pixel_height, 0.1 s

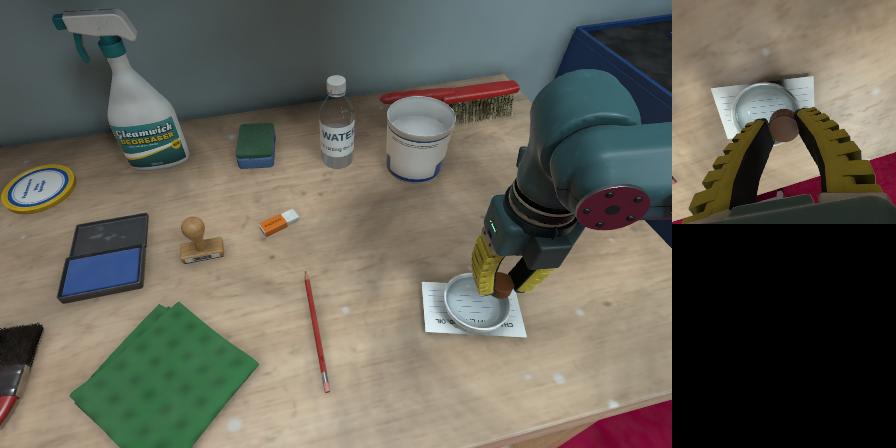R 197 441 285, 0 100 0, 100 0 8, 25. Camera 507, -1 76 66, 100 2 0

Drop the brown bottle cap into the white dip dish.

R486284065500499500497
